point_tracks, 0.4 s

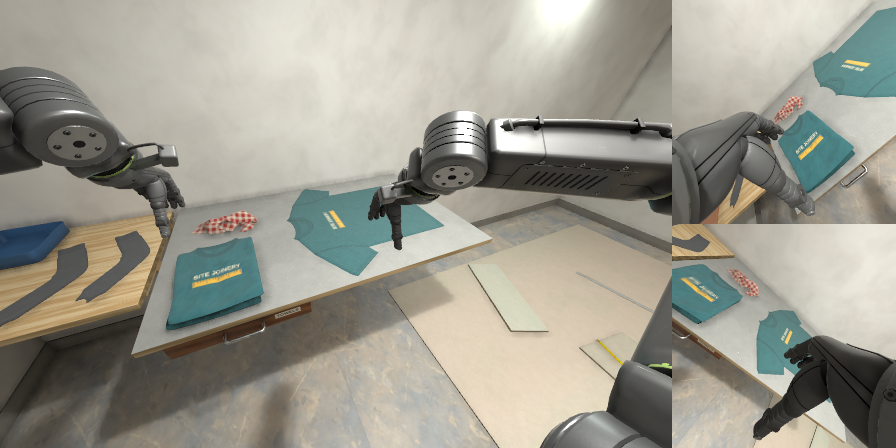R 94 9 437, 0 82 58, -32 -54 77, 81, tips 13 -10 103, 18 89 104, 3 90 105, -11 90 102, -24 88 86. L -295 -15 403, 0 82 58, 32 54 -77, 81, tips 13 10 103, 18 -89 104, 3 -90 105, -11 -90 102, -24 -88 86. Base. Head -19 35. Camera 1437, 0 -82 -58
0: (392.5, 169.0, 0.368)
1: (397.2, 243.7, 0.398)
2: (371.8, 214.5, 0.476)
3: (0.013, -0.010, 0.103)
4: (0.018, 0.089, 0.104)
5: (0.003, 0.090, 0.105)
6: (-0.011, 0.090, 0.102)
7: (-0.024, 0.088, 0.086)
10: (137.3, 147.3, 0.334)
11: (163.6, 230.9, 0.364)
12: (177.4, 201.7, 0.442)
13: (0.013, 0.010, 0.103)
14: (0.018, -0.089, 0.104)
15: (0.003, -0.090, 0.105)
16: (-0.011, -0.090, 0.102)
17: (-0.024, -0.088, 0.086)
base: (0.000, 0.000, 0.000)
head: (-0.327, 0.613)

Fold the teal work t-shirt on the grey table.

0: (392.3, 169.0, 0.368)
1: (397.0, 243.6, 0.398)
2: (371.7, 214.5, 0.476)
10: (137.2, 147.4, 0.334)
11: (163.5, 230.9, 0.364)
12: (177.4, 201.7, 0.442)
base: (0.074, -0.105, 0.004)
